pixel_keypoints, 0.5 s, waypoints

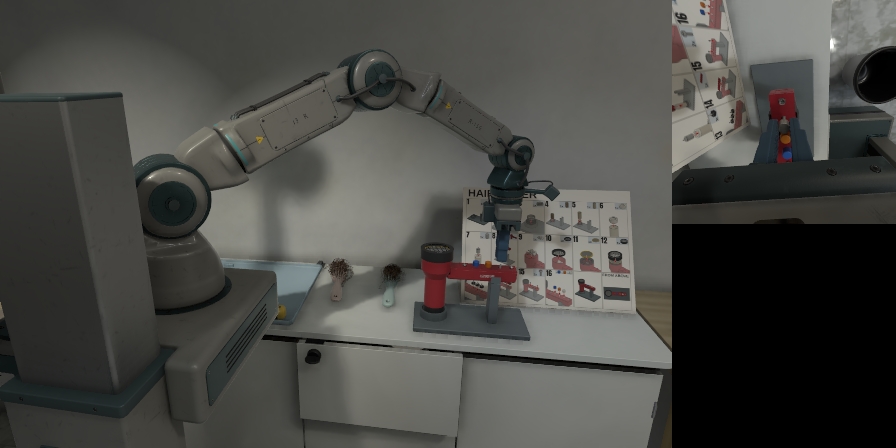R 362 66 1030, 2 95 31, -19 31 -93, 13. Base. Camera 557, -2 -95 -31

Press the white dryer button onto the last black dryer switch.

R668474504662548501663556507 B500500500
